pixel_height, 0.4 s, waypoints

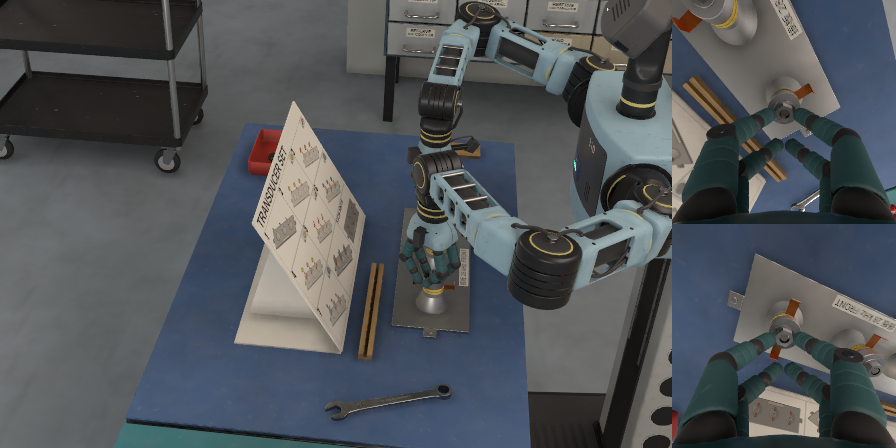R 209 1078 1618, 1 100 0, 27 0 -96, 17, tips 18 -16 131, 19 17 132, -19 8 128, -19 -9 128. L 185 1079 1369, 0 100 1, 76 0 -65, 17, tips 19 17 131, 19 -16 132, -19 -8 128, -19 9 128. Base. Camera 1164, 1 58 82, 100 -2 0

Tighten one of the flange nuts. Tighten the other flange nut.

R434200085500415500507t500496500i500503500m500510502r500490503 L434276085500414500509t500504499i500496500m500490502r500510503 B500500500
